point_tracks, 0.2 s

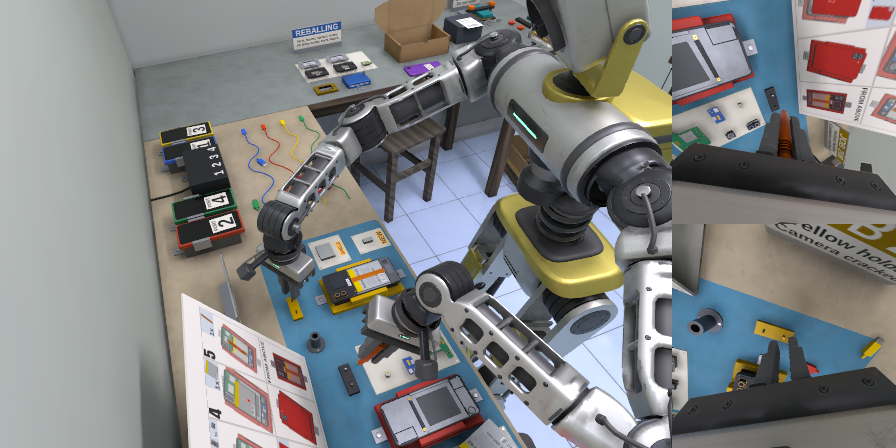R -95 140 948, 3 70 71, -80 -41 44, 14. L 57 213 745, -42 61 66, -90 -38 -22, 14. Base. Camera 1615, -3 -70 -71
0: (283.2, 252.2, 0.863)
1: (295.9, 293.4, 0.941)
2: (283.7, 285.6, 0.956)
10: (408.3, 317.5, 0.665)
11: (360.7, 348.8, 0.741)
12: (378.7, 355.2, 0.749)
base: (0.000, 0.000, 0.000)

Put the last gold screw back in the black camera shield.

0: (284.1, 256.3, 0.870)
1: (296.6, 296.8, 0.948)
2: (284.5, 289.1, 0.963)
10: (408.5, 317.4, 0.665)
11: (364.5, 350.0, 0.742)
12: (375.1, 353.8, 0.747)
